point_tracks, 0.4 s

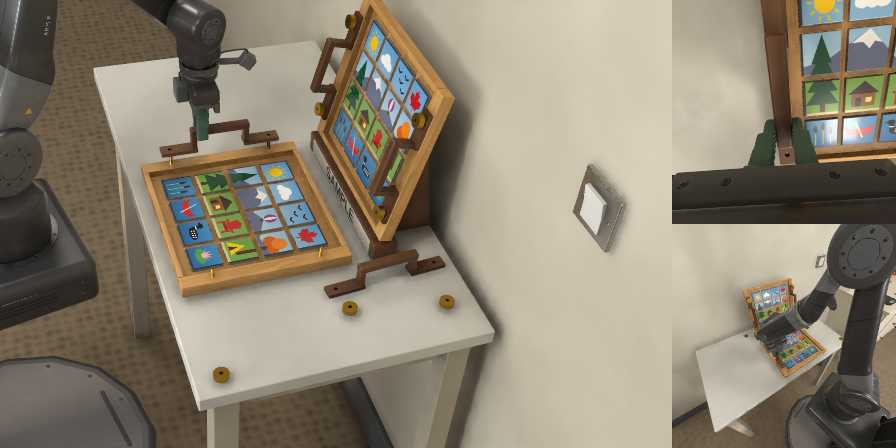R -249 -174 1804, -7 74 67, 33 66 -68, 17. Base. Camera 2019, 8 -74 -67
0: (198.4, 74.0, 1.723)
1: (197.5, 122.8, 1.816)
2: (202.2, 134.6, 1.791)
base: (0.000, 0.000, 0.000)

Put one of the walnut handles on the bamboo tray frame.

0: (199.0, 74.6, 1.725)
1: (198.6, 124.6, 1.815)
2: (202.2, 133.6, 1.796)
